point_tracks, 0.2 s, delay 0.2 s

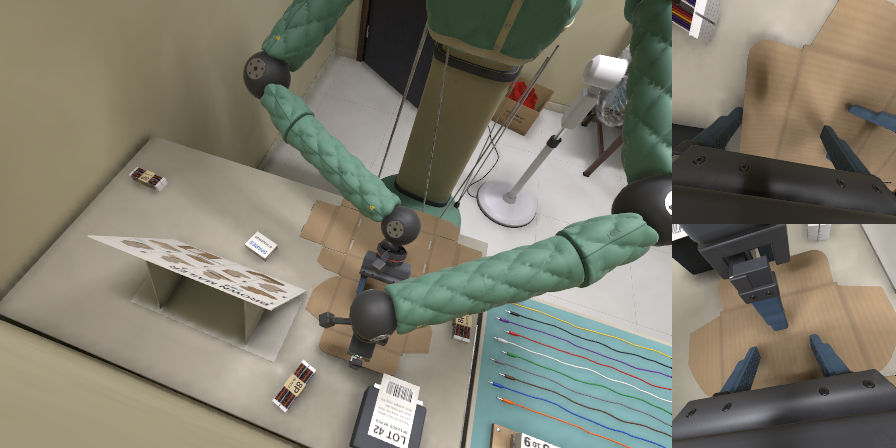R 92 194 859, -25 91 32, -94 -31 14, 70. L 60 263 804, -4 49 87, 34 -81 48, 107. Base. Camera 1641, 5 -53 -84
0: (387.8, 259.3, 0.820)
1: (390.7, 309.1, 0.852)
2: (355.4, 296.4, 0.865)
10: (367.3, 325.9, 0.699)
11: (369.3, 312.6, 0.834)
12: (352.4, 366.7, 0.773)
base: (0.000, 0.000, 0.000)

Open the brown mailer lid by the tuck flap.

0: (387.3, 259.8, 0.823)
1: (390.3, 309.2, 0.856)
2: (355.1, 296.6, 0.869)
10: (370.5, 317.1, 0.680)
11: (369.8, 312.3, 0.805)
12: (357.5, 351.3, 0.762)
